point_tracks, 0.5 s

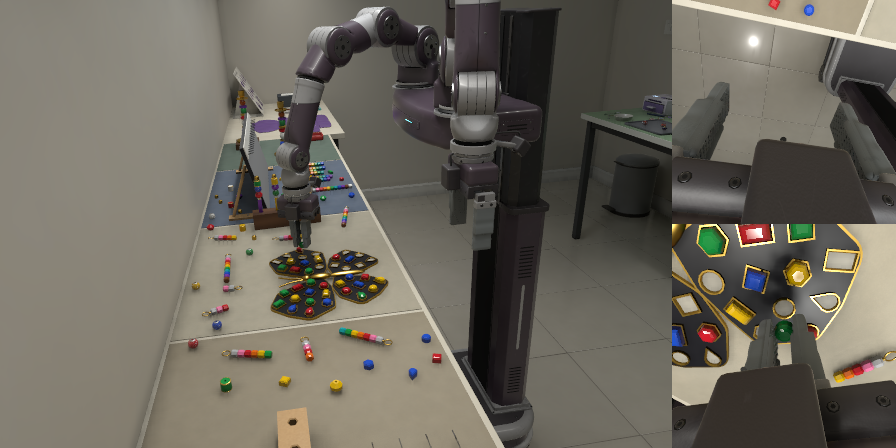R -87 44 1298, 7 91 41, -95 -7 32, 16. L 224 9 855, 6 92 40, -14 -39 91, 94. Base. Camera 599, -6 -92 -40
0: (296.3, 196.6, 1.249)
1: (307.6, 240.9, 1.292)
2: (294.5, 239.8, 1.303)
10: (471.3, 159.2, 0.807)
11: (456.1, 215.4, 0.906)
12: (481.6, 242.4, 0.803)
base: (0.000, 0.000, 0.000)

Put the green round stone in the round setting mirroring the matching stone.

0: (296.5, 202.9, 1.251)
1: (304.4, 246.8, 1.296)
2: (297.2, 246.2, 1.302)
10: (471.4, 159.1, 0.807)
11: (456.1, 215.3, 0.907)
12: (481.6, 242.2, 0.803)
